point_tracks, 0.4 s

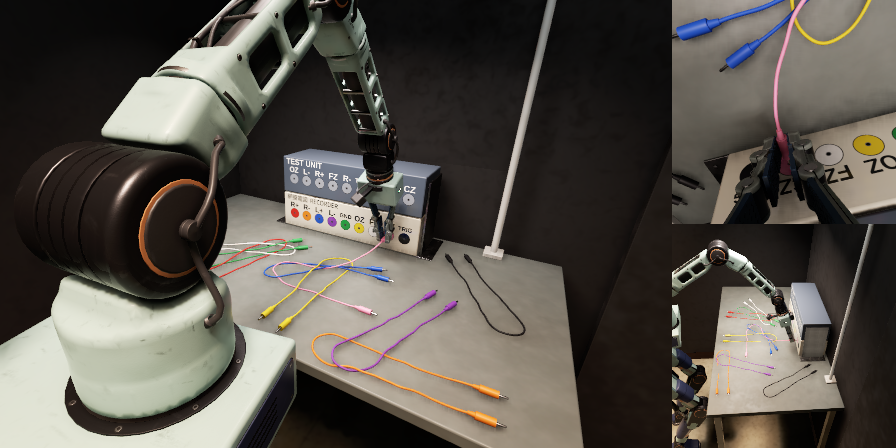R 128 27 918, 14 76 64, -87 -20 44, 11. Base. Camera 444, 3 -92 -39
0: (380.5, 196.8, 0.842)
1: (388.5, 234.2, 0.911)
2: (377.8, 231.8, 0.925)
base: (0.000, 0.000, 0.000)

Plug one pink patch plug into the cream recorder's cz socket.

0: (383.0, 194.2, 0.855)
1: (389.2, 230.4, 0.928)
2: (382.3, 228.8, 0.937)
